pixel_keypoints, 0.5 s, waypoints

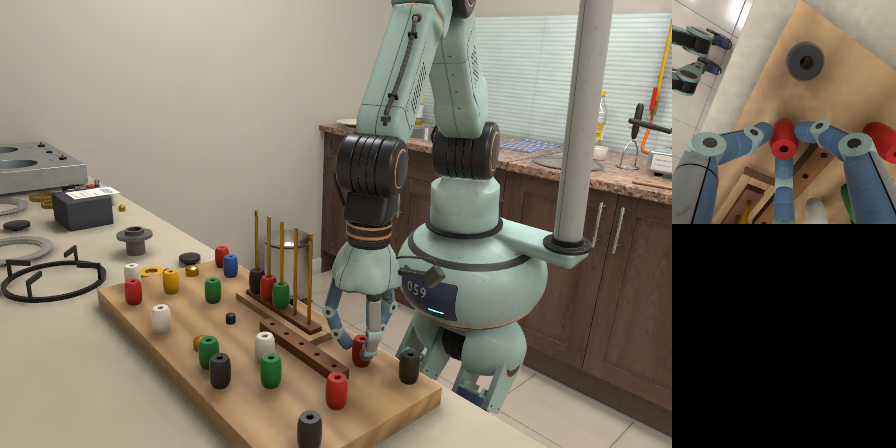R 37 165 736, -3 95 32, -75 19 -64, 25, tips 0 -20 147, 18 10 147, -18 11 147. Base. Camera 450, 4 -95 -31

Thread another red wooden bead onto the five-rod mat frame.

R531472468533594463519602477t500509495i488493493m509495494
